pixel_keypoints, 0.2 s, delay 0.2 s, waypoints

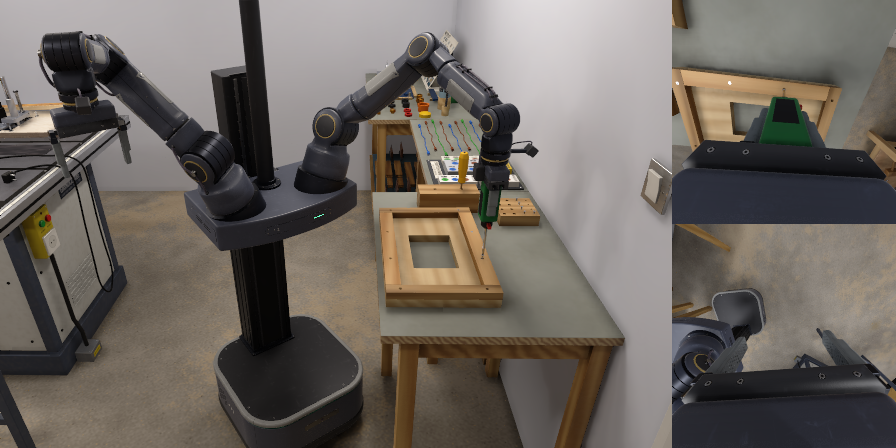R -492 -124 1068, 2 87 49, -83 29 -47, 110. L 381 -44 1297, 3 87 50, -1 50 -87, 42. Base. Camera 810, -2 -87 -49

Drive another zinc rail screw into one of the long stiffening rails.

R247324500294398500228421499 L656414506652487509647472502 B500500500
